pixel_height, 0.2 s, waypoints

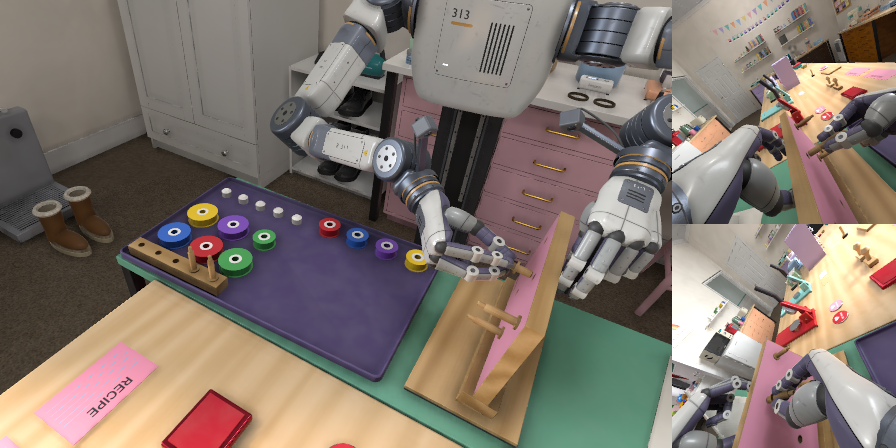R 239 377 429, 87 14 -48, -50 26 -83, 1, tips 15 34 124, 24 50 126, 6 50 125, -10 41 60, -22 41 53. L 317 373 401, -26 95 -18, 45 29 85, 46, tips 15 -16 124, 24 -77 125, 7 -77 125, -10 -40 66, -21 -39 59. Base. Camera 535, 3 60 80, 100 -6 0

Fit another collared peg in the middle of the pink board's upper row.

R501262157501499501499t502507498i500500499m500499500r500500500l500500500 L569276162500500500499t500501500i500500500m500500500r500500500l500500499 B500500500
